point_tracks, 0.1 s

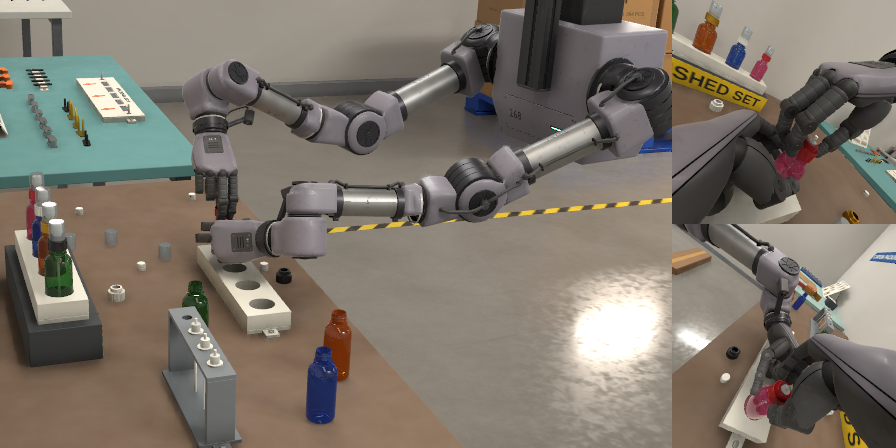R -208 -29 1965, -6 94 34, 28 34 -90, 37, tips 15 21 124, 23 72 125, 5 72 125, -11 40 66, -27 37 59. L -209 13 1975, -28 -1 96, 96 -5 28, 31, tips 15 -24 124, 23 -70 125, 5 -71 125, -12 -43 56, -28 -40 51. Base. Camera 787, 5 -94 -35
0: (223.5, 144.6, 1.924)
1: (219.1, 202.5, 1.990)
2: (224.9, 212.6, 1.940)
3: (0.015, 0.021, 0.124)
4: (0.023, 0.072, 0.125)
5: (0.005, 0.072, 0.125)
6: (-0.011, 0.040, 0.066)
7: (-0.027, 0.037, 0.059)
10: (234.4, 230.8, 1.860)
11: (235.9, 229.1, 1.982)
12: (208.5, 230.5, 1.968)
13: (0.015, -0.024, 0.124)
14: (0.023, -0.070, 0.125)
15: (0.005, -0.071, 0.125)
16: (-0.012, -0.043, 0.056)
17: (-0.028, -0.040, 0.051)
base: (0.000, 0.000, 0.000)

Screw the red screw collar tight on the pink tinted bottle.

0: (223.2, 144.0, 1.924)
1: (219.1, 201.9, 1.991)
2: (224.7, 212.0, 1.940)
3: (0.015, 0.020, 0.124)
6: (-0.011, 0.040, 0.065)
10: (234.5, 230.9, 1.860)
11: (232.1, 229.4, 1.980)
12: (212.6, 230.4, 1.970)
13: (0.022, -0.074, 0.097)
14: (0.021, -0.042, 0.114)
15: (0.005, -0.043, 0.112)
